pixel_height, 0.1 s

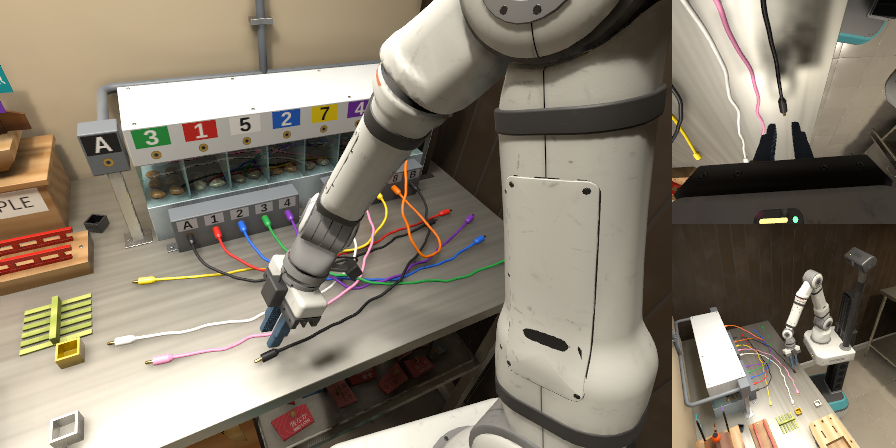R -67 543 348, -36 91 -20, 48 -1 -88, 21. Base. Camera 615, 5 65 75, 100 -7 0

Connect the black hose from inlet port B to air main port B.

R271339050500497501500
